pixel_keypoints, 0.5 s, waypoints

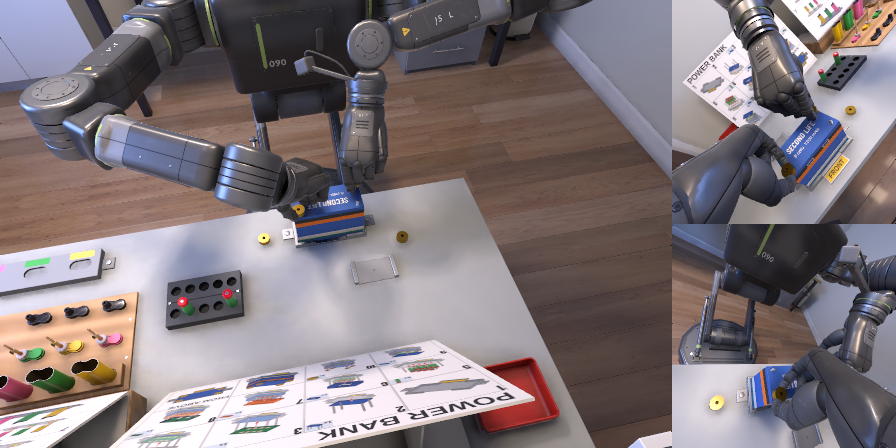R -64 -27 716, 4 57 82, 44 -74 50, 7, tips 15 32 124, 15 62 125, 7 45 63, -10 42 56, -22 42 51. L 30 -78 749, 3 58 82, 11 -81 57, 7, tips 15 -31 124, 15 -61 125, 7 -45 63, -10 -43 56, -22 -42 50. Base. Camera 669, -3 -58 -82

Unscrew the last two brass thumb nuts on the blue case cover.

R454401501463482501460469499t500515495i502483494m500500500r500500500l501500500 L516357500512428496519438504t502484495i503517494m500500500r500500500l500500500 B500500500
